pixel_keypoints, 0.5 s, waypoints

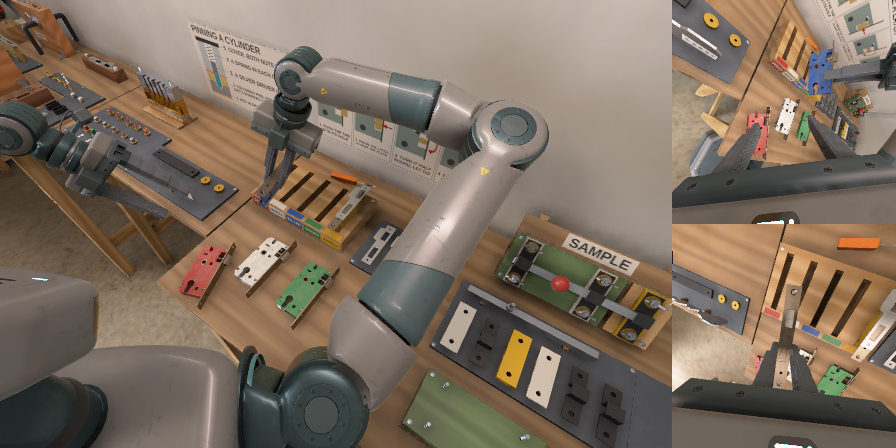R -138 -103 762, -30 58 75, 88 47 0, 22. L -342 -47 699, 68 41 61, 73 -45 -51, 88. Base. Camera 1537, -1 -63 -78

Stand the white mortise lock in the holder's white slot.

R472370573468425577475430571 L352447535407503558371500546 B500500500
